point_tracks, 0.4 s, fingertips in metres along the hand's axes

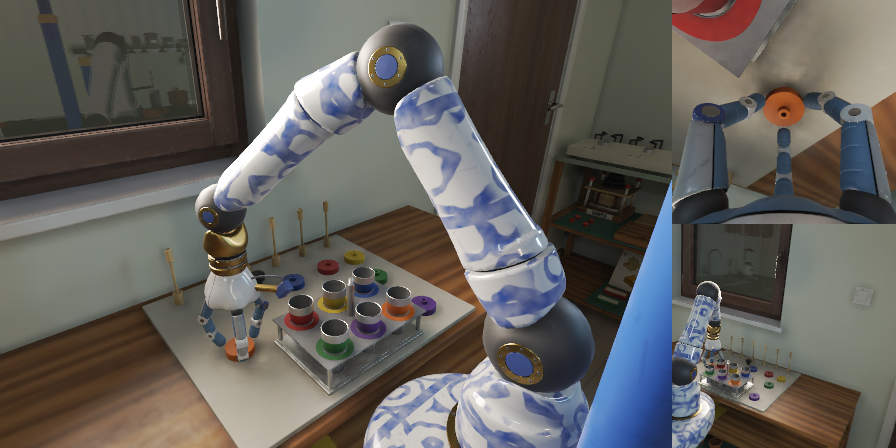R -171 205 722, 1 91 42, -62 33 -71, 50, tips 0 -33 147, 29 17 147, -29 16 147. Base. Camera 522, 0 -91 -42
0: (230.1, 281.5, 0.673)
1: (253.1, 329.3, 0.747)
2: (221.3, 350.6, 0.698)
3 thumb: (0.000, -0.033, 0.147)
4 index: (0.029, 0.017, 0.147)
5 middle: (-0.029, 0.016, 0.147)
base: (0.000, 0.000, 0.000)

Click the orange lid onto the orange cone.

0: (230.6, 285.2, 0.675)
1: (248.8, 335.6, 0.742)
2: (227.0, 350.3, 0.708)
3 thumb: (0.000, -0.007, 0.136)
4 index: (-0.001, -0.001, 0.131)
5 middle: (0.002, -0.001, 0.130)
